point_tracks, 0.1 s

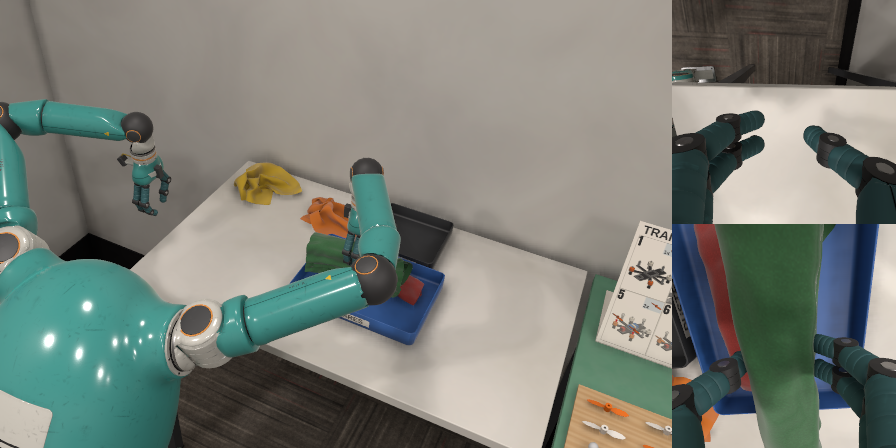R 57 72 1547, -4 77 64, -46 55 -70, 46, tips 0 -34 145, 12 29 147, -12 29 147. L -457 -53 1644, 0 72 70, 45 -62 64, 32, tips 0 25 146, 12 -24 147, -12 -24 147. Base. Camera 1163, 5 -77 -64
0: (362.2, 214.2, 1.471)
1: (364.7, 245.3, 1.570)
2: (352.6, 261.4, 1.524)
3: (0.000, -0.034, 0.145)
4: (0.012, 0.029, 0.147)
5: (-0.012, 0.029, 0.147)
10: (146.1, 165.5, 1.561)
11: (161.8, 196.2, 1.661)
12: (149.0, 208.4, 1.628)
13: (0.000, 0.025, 0.146)
14: (0.012, -0.024, 0.147)
15: (-0.012, -0.024, 0.147)
base: (0.000, 0.000, 0.000)

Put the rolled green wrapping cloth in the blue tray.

0: (367.1, 218.0, 1.471)
1: (368.1, 250.6, 1.565)
2: (358.8, 263.2, 1.529)
3: (0.000, -0.022, 0.144)
4: (0.012, 0.019, 0.145)
5: (-0.012, 0.020, 0.145)
10: (146.0, 165.5, 1.561)
11: (161.8, 196.2, 1.661)
12: (149.0, 208.4, 1.628)
